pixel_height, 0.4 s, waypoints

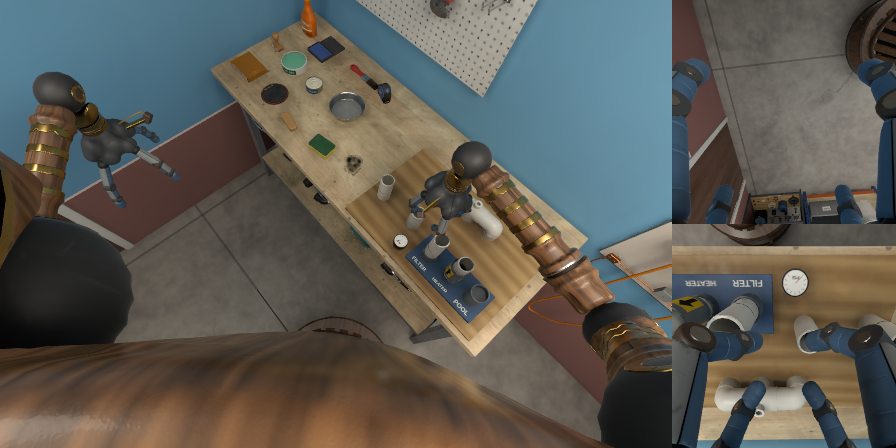R 297 876 405, 0 100 2, 9 -2 100, 70, tips 0 -45 179, 45 0 179, 0 45 179, -44 0 179. L -563 785 500, 0 100 0, 98 0 -20, 195, tips 0 110 179, 110 0 179, 0 -110 179, -110 0 179. Base. Camera 1092, 0 92 39, 100 0 0

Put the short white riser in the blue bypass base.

R422207150499500500499t500500500i500500499m500500500r500500500 L137168307500500500500 B500500500
